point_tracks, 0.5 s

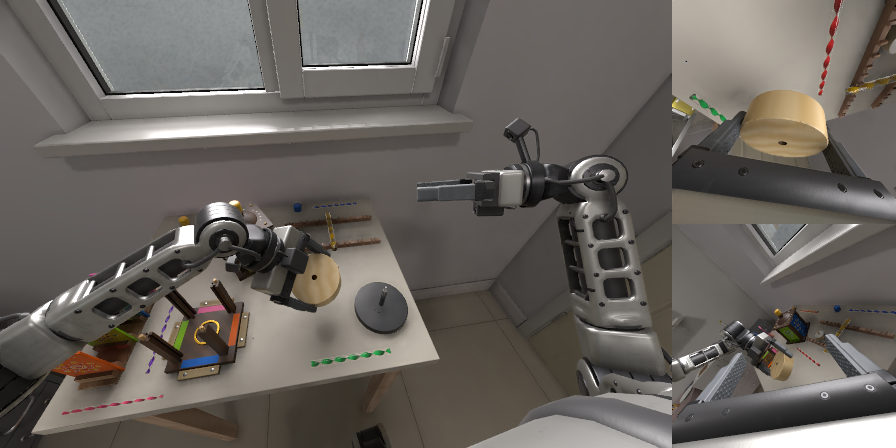R 152 -58 387, -94 1 34, 33 -23 92, 110. L -38 111 445, 57 50 66, 23 -86 45, 98. Base. Camera 473, 0 -73 -68
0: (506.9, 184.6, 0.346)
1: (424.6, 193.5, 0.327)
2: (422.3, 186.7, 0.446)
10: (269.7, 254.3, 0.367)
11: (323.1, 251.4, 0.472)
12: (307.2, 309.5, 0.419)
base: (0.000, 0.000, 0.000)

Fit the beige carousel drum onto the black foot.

0: (449.7, 187.6, 0.424)
1: (393.2, 190.2, 0.365)
2: (380.7, 197.9, 0.495)
10: (262.3, 255.6, 0.349)
11: (326.3, 239.9, 0.437)
12: (309.1, 294.1, 0.427)
